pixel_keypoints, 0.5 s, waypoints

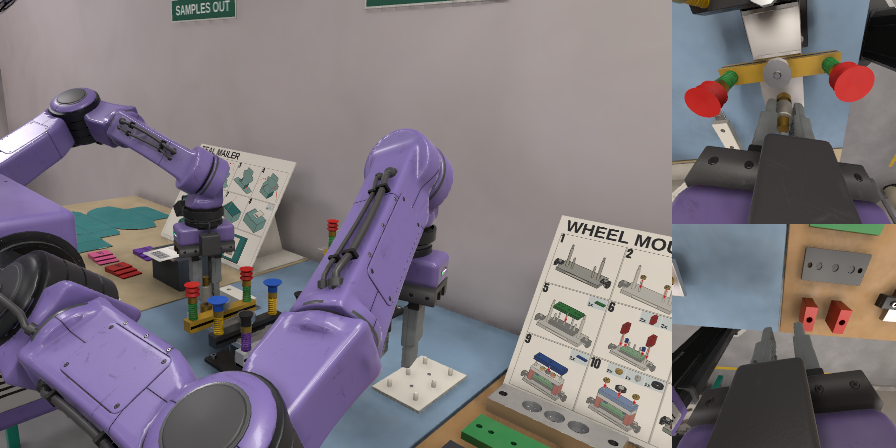R 69 146 616, -4 96 27, 89 16 -43, 25. L -232 117 939, -4 96 27, -88 10 -47, 20. Base. Camera 477, 4 -96 -27

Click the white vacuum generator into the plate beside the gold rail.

R565540500 L368508503365605508376603498 B500500500
